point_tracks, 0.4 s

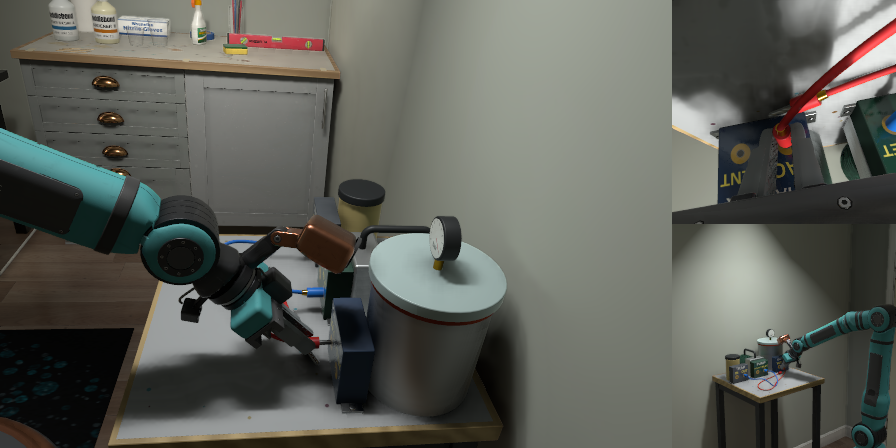R -45 158 675, 60 63 49, -17 -50 85, 14. Camera 517, 9 -87 -49
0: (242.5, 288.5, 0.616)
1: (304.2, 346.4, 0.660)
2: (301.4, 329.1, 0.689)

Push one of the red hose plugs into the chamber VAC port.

0: (258.9, 288.7, 0.619)
1: (318.9, 342.2, 0.669)
2: (317.0, 332.1, 0.686)
